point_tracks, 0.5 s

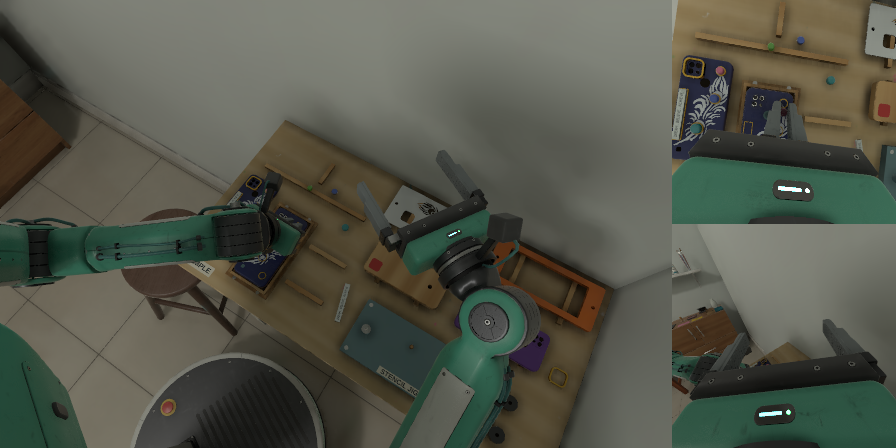R 91 -62 525, -42 -80 43, 91 -37 19, 110. L -89 3 823, 30 -6 95, 83 50 -23, 10. Base. Camera 804, -1 -40 -91
0: (454.3, 251.1, 0.473)
1: (360.1, 193.5, 0.513)
2: (446.3, 158.8, 0.538)
10: (264.2, 229.0, 0.709)
11: (297.6, 228.3, 0.819)
12: (285.7, 221.0, 0.826)
base: (0.000, 0.000, 0.000)

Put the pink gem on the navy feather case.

0: (454.4, 251.1, 0.474)
1: (360.2, 193.6, 0.513)
2: (446.4, 158.9, 0.538)
10: (269.5, 224.9, 0.724)
11: (301.1, 224.4, 0.835)
12: (290.4, 217.8, 0.842)
